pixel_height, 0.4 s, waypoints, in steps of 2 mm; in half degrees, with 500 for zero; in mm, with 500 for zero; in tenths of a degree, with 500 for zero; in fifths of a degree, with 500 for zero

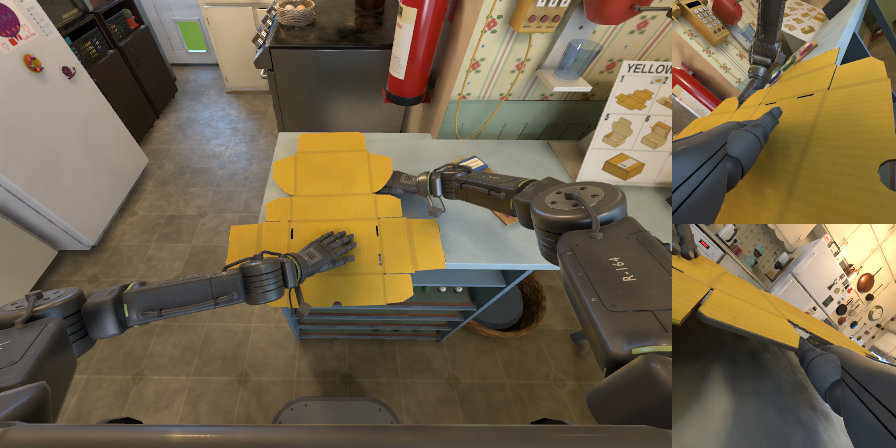R 128 557 509, -42 89 17, -82 -46 34, 24, tips 47 87 62, 22 118 85, 4 129 85, -15 122 82, -34 103 71. L -14 560 290, 21 96 21, -67 29 -68, 24, tips 47 -87 62, 22 -118 85, 4 -130 85, -15 -122 81, -34 -103 72. Base. Head 0 52. Camera 1342, 0 80 60, 100 0 0

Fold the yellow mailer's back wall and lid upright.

R380198393500500500501t499500500i500502497r500499500l500500500 L329276372500500500489t500501500i500498497m500501500r499501501l500499500 B500500500
